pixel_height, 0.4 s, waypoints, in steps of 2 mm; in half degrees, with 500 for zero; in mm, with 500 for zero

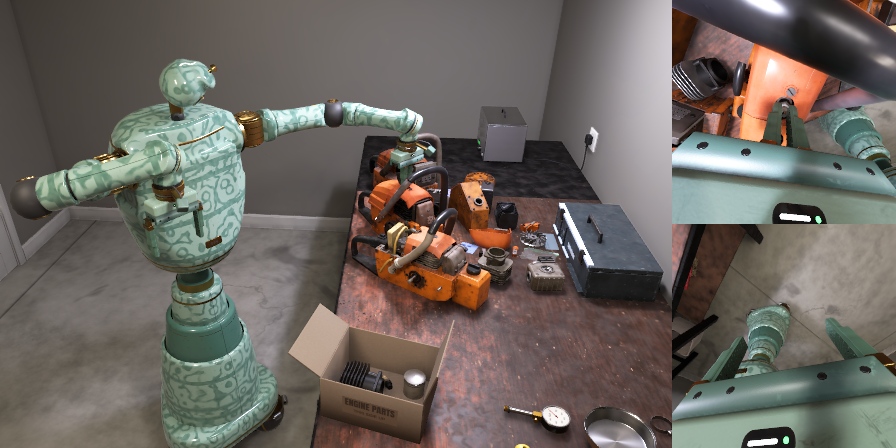R -379 683 1133, 0 100 1, -69 0 -72, 110. L 227 811 1714, 1 100 0, -77 1 -64, 8. Camera 1897, 0 49 87, 100 1 0

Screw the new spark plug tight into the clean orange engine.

R177241607500500500500 L405182543502603501492
